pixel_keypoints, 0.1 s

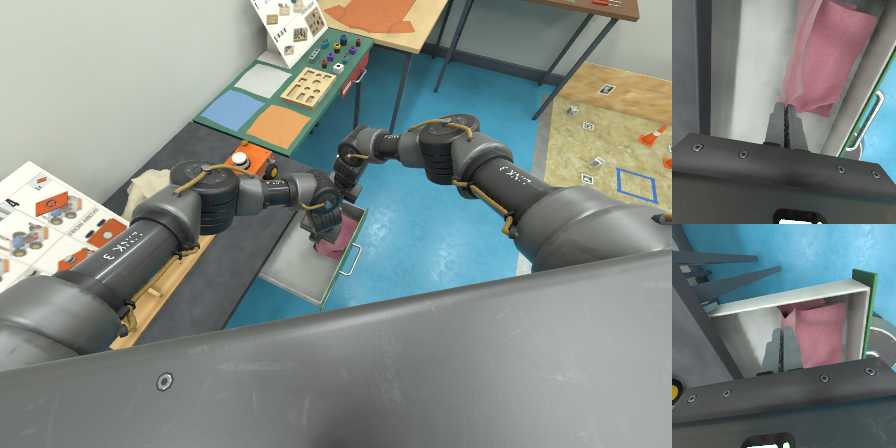R 4 -76 896, -17 40 90, 89 45 -3, 2. L -55 36 837, -12 27 95, 89 45 -2, 3. Base. Head -10 62. Camera 1538, 0 -47 -88

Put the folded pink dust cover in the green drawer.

R504440515495466513498468514 L483502517481516515477514514 B500500500 E500500
